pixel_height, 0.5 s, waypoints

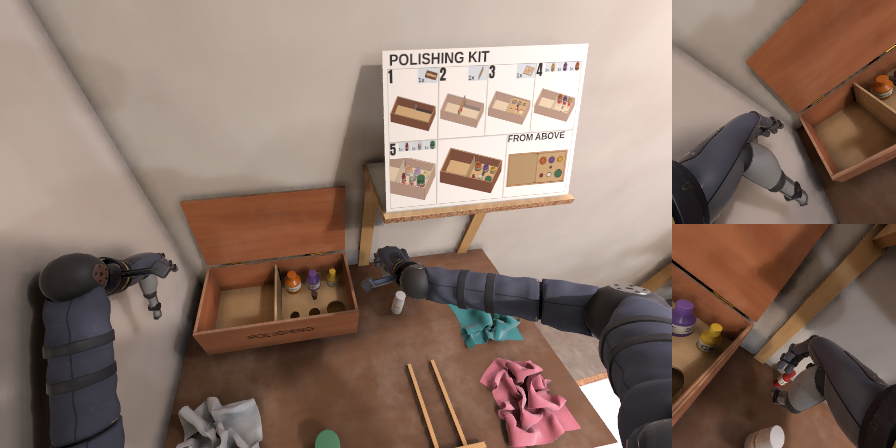R 134 658 483, -4 97 26, -17 -26 95, 29, tips 15 25 124, 23 69 125, 6 69 125, -10 40 66, -21 39 59. L -381 531 339, 0 100 0, 17 0 -99, 96, tips 15 12 123, 21 -106 124, 4 -106 125, -13 -107 122, -28 -104 102. Base. Head -10 44. Camera 809, 0 70 72, 100 0 0

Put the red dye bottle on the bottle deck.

R394254115500500500499t500500500i500500500m500500500r500500500l500500500 L164288278 B500500500
